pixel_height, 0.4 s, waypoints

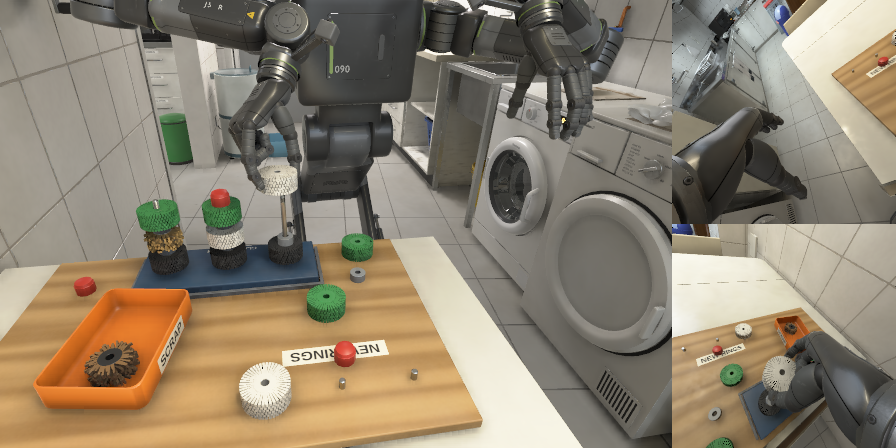R -86 223 538, 25 94 -24, -69 0 -73, 33, tips 15 14 124, 15 79 125, 6 45 63, -10 42 56, -22 41 51. L 316 161 621, 0 100 0, -20 0 98, 96, tips 15 12 123, 21 -106 124, 4 -106 125, -13 -107 122, -28 -104 102. Base. Camera 421, 0 49 87, 100 -1 0

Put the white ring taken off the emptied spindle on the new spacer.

R279171195501500500485t501515498i501485498m500499500r500499501l500500500 L533120259 B500500500
